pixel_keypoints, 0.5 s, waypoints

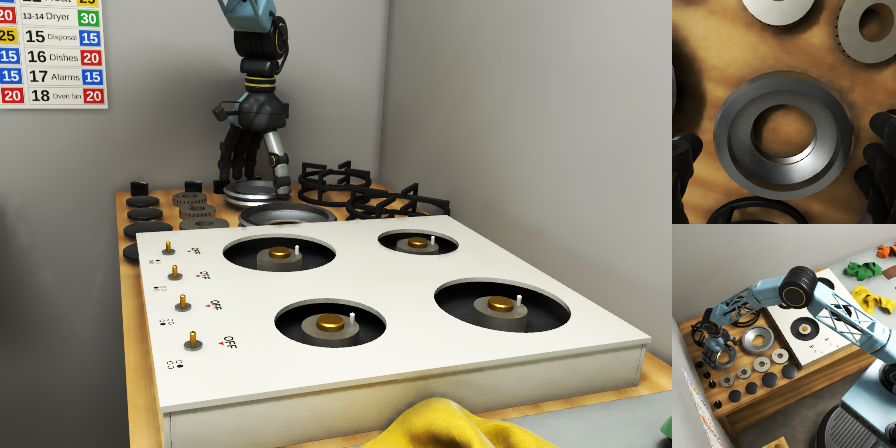R -157 -90 1314, -6 95 30, -62 -27 74, 149, tips 0 -87 176, 30 85 178, 0 85 178, -30 85 178. Camera 365, 4 -95 -30

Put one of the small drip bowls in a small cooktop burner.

R423355503441454511404431495t500514500i500484500m500484500r500484500
